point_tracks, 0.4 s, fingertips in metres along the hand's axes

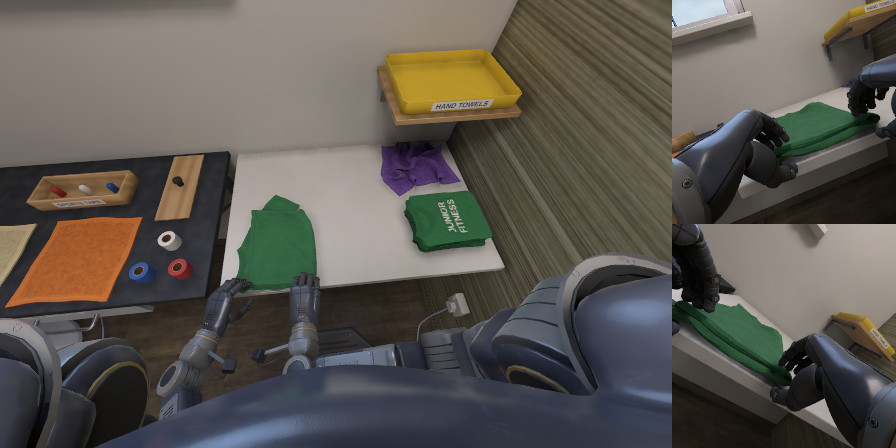R -97 187 702, -1 -10 99, -9 -99 -10, 34, tips 15 22 125, 21 71 125, 4 72 125, -12 72 122, -27 74 109. L -251 201 693, 37 -13 92, 8 99 10, 35, tips 15 -22 124, 21 -72 125, 4 -72 125, -12 -72 121, -27 -74 110. Base. Head -6 60. Camera 1536, 0 -50 -87
0: (295.3, 305.5, 0.582)
1: (302.6, 296.3, 0.704)
2: (300.7, 278.3, 0.699)
3 thumb: (0.015, 0.022, 0.125)
4 index: (0.021, 0.071, 0.125)
5 middle: (0.004, 0.072, 0.125)
6 ring: (-0.012, 0.072, 0.122)
7 little: (-0.027, 0.074, 0.109)
10: (212.7, 312.5, 0.582)
11: (248.6, 302.1, 0.696)
12: (246.3, 283.7, 0.690)
13 thumb: (0.015, -0.022, 0.124)
14 index: (0.021, -0.072, 0.125)
15 middle: (0.004, -0.072, 0.125)
16 ring: (-0.012, -0.072, 0.121)
17 little: (-0.027, -0.074, 0.110)
base: (0.000, 0.000, 0.000)
head: (-0.106, 1.048)

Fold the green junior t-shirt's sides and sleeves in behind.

0: (297.1, 304.6, 0.571)
1: (304.2, 297.5, 0.692)
2: (302.4, 278.9, 0.690)
3 thumb: (0.015, 0.021, 0.124)
4 index: (0.021, 0.072, 0.125)
10: (208.5, 312.4, 0.570)
11: (245.7, 303.9, 0.683)
12: (243.7, 284.8, 0.680)
